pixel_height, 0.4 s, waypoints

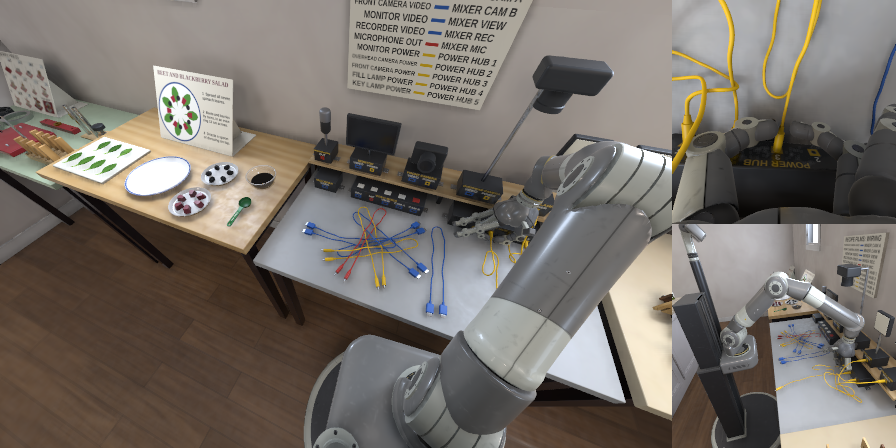R 540 676 459, -14 98 -11, -96 -11 25, 13, tips 0 -19 158, 30 125 157, 0 17 160, -30 121 160. Base. Head 16 52. Camera 701, 0 79 62, 100 0 0

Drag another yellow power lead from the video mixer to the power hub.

R493239047500500501498t500501500i500500500m500500500r500505496 B500500500 E500500
